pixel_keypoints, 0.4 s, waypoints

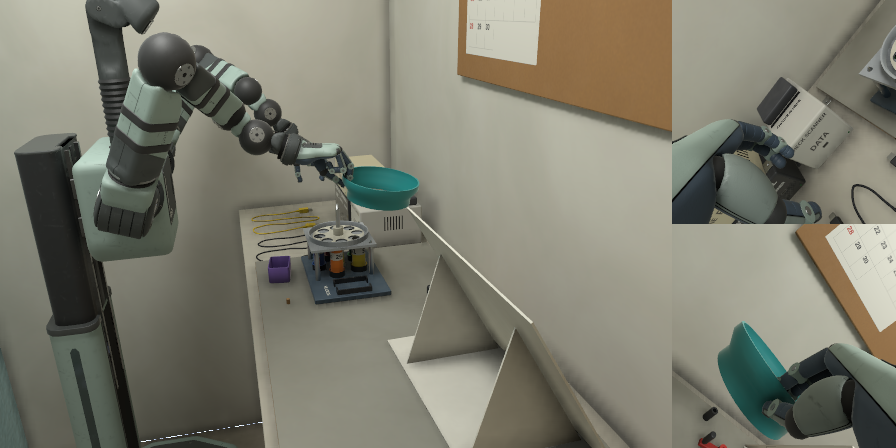R 17 -89 1227, 54 78 31, 84 -51 -16, 0, tips 13 34 103, 19 43 105, 5 42 103, -9 36 47. L -66 -124 1562, 5 93 35, -98 11 -15, 45, tips 12 -10 105, 20 -68 105, 6 -68 105, -9 -34 55. Base. Camera 620, -5 -94 -35

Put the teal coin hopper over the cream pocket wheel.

R474358506500431517507422521t503527485i497486493m499486490r500500500 L471362500460431500487427500t500500500i500500500m500500500r500500500 B500500500
